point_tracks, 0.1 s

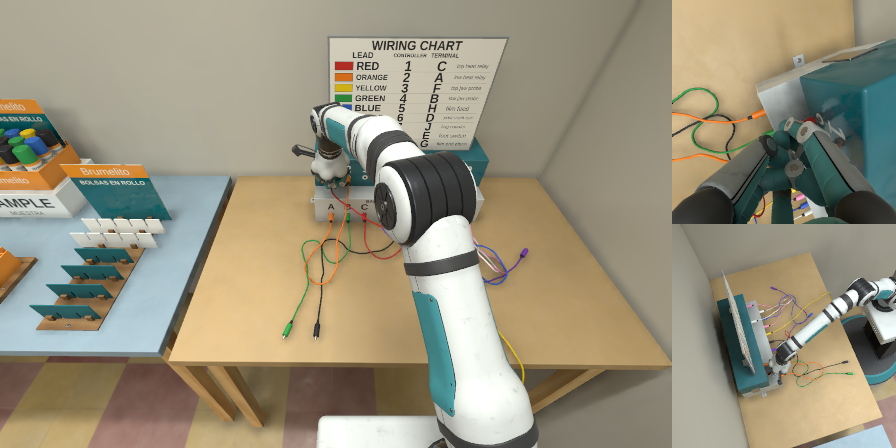R -14 -112 927, 0 49 87, 96 -25 14, 15, tips 0 25 105, 7 -7 147, 2 10 147, 4 -11 124, 23 10 79. Base. Head 0 45. Camera 1557, 0 -71 -71
0: (329.4, 158.1, 0.823)
1: (324.5, 186.7, 0.925)
2: (335.9, 184.0, 0.930)
3: (0.000, 0.025, 0.105)
4: (0.007, -0.007, 0.147)
5: (0.002, 0.010, 0.147)
6: (0.004, -0.011, 0.124)
7: (0.023, 0.010, 0.079)
base: (0.000, 0.000, 0.000)
head: (0.001, 0.785)

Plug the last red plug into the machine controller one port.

0: (329.4, 157.8, 0.824)
1: (323.6, 186.6, 0.926)
2: (336.8, 183.4, 0.931)
3: (0.000, 0.028, 0.099)
4: (0.001, 0.006, 0.142)
5: (0.004, -0.006, 0.140)
6: (0.013, -0.016, 0.112)
7: (0.021, 0.007, 0.092)
